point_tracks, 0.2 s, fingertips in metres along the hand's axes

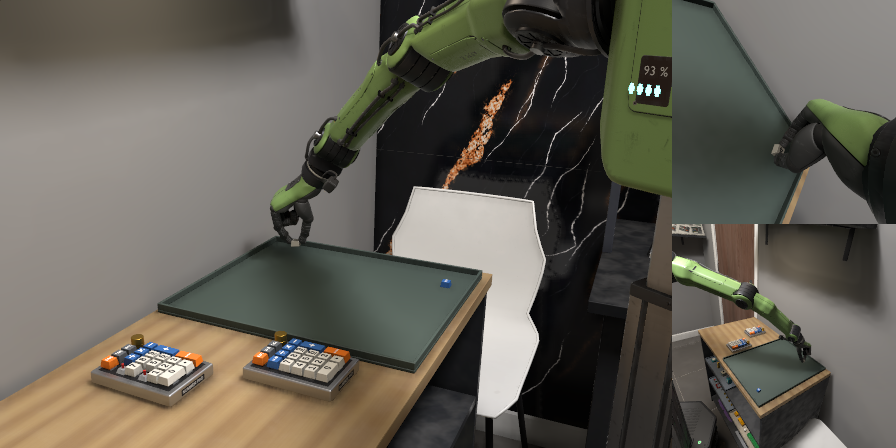R -81 27 1358, 11 83 54, -98 1 19, 3, tips 15 34 124, 16 60 125, 7 44 66, -10 41 60. Base. Camera 500, 1 -95 -31
0: (285.4, 184.9, 1.293)
1: (300.0, 236.7, 1.355)
2: (288.9, 236.7, 1.360)
3 thumb: (0.015, 0.034, 0.124)
4 index: (0.016, 0.060, 0.125)
5 middle: (0.007, 0.044, 0.066)
6 ring: (-0.010, 0.041, 0.060)
base: (0.000, 0.000, 0.000)

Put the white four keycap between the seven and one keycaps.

0: (269.4, 180.7, 1.267)
1: (282.4, 234.3, 1.330)
2: (272.3, 235.0, 1.330)
3 thumb: (0.016, 0.039, 0.122)
4 index: (0.017, 0.056, 0.124)
5 middle: (0.006, 0.044, 0.066)
